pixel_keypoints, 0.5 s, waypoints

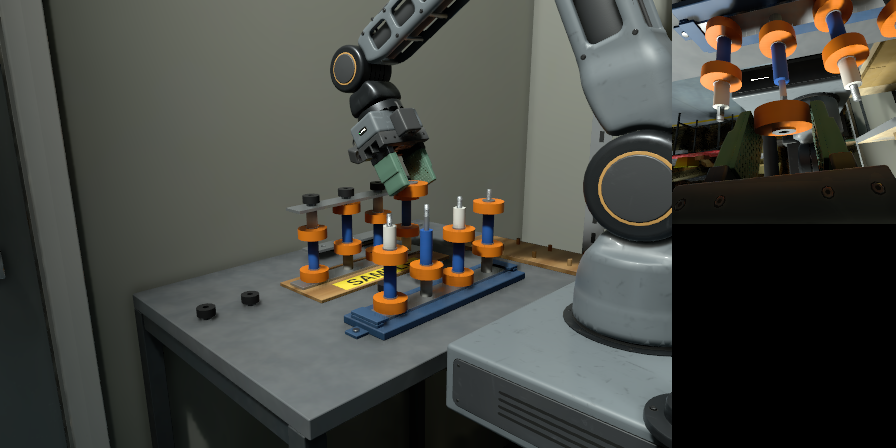R 107 -62 794, 37 91 -20, 77 -18 61, 46. Base. Camera 1182, -3 -97 -25

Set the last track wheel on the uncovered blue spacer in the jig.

R552330479572444482598436475 B500500500
